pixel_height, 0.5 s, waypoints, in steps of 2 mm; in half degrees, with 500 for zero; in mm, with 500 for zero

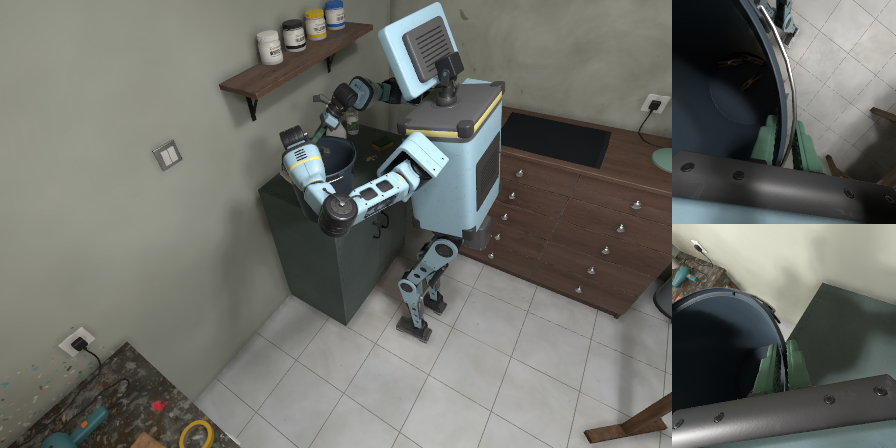R -153 750 1255, -66 73 -20, -14 14 98, 10. L -152 779 988, 16 98 9, -22 12 -97, 20. Camera 1949, -6 70 71, 100 9 0

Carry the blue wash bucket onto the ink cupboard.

R315125596499509498490 L308167582499508500480
